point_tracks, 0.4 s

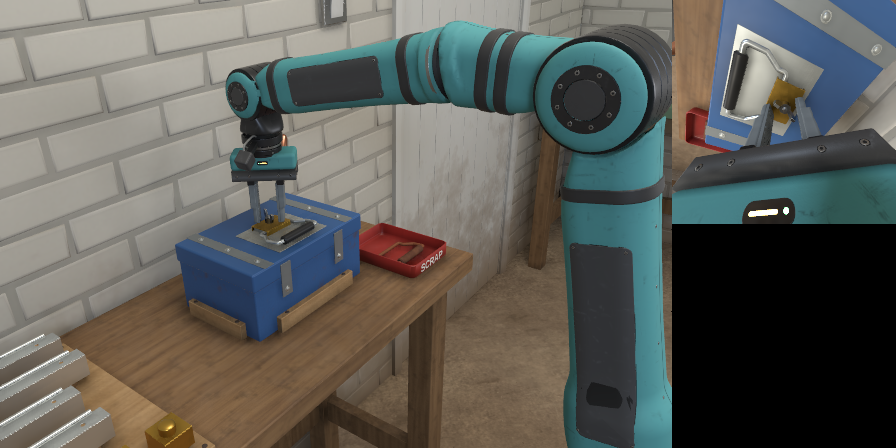R -120 -17 1091, 4 90 43, -100 3 3, 32. Camera 603, -4 -90 -43
0: (262.4, 150.0, 1.039)
1: (282.8, 213.0, 1.090)
2: (254.1, 213.9, 1.091)

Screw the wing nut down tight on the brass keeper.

0: (261.8, 149.6, 1.038)
1: (273.4, 213.2, 1.089)
2: (262.5, 213.2, 1.091)
